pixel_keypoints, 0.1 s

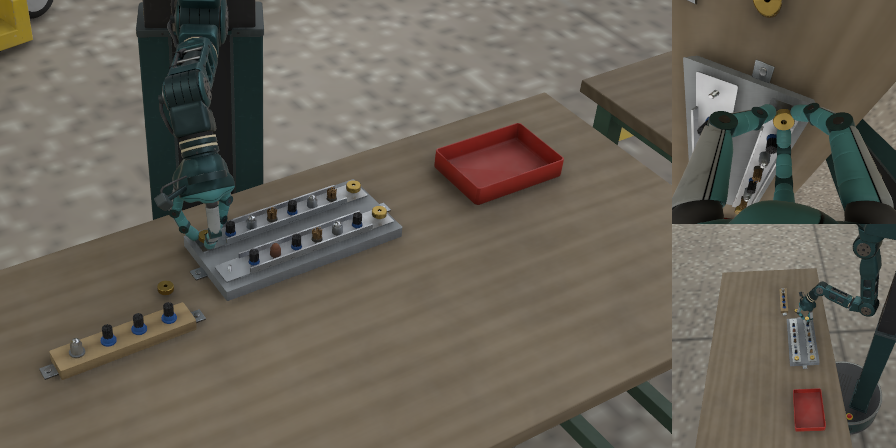R -216 16 1861, -4 78 63, -39 -59 71, 22, tips 0 -20 153, 16 9 153, -18 10 153. Base. Camera 1229, 4 -78 -63

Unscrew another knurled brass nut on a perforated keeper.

R367427500375519505366507496t500507497i492496495m510494495 B500500500
